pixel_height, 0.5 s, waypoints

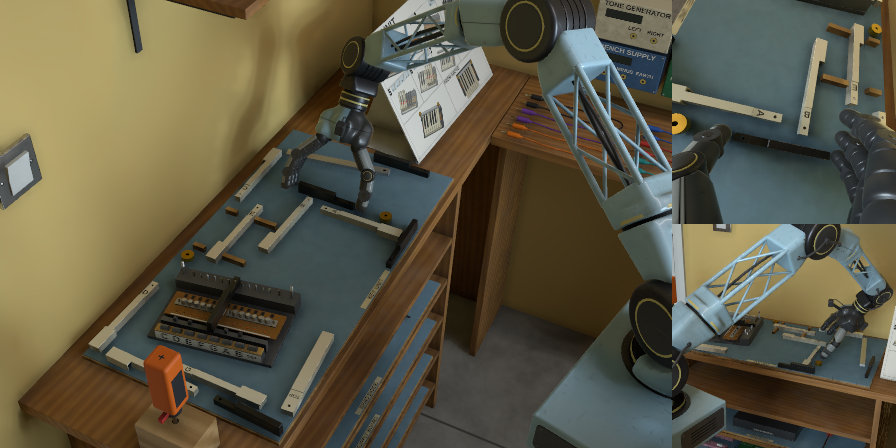R -22 1178 1425, -30 82 -48, -94 -15 32, 134, tips 0 -80 176, 30 77 178, 0 78 178, -30 78 178. Camera 1223, 0 67 75, 100 0 0

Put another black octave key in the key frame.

R325189044500500501475t500506500i500493500m500493500r500491500
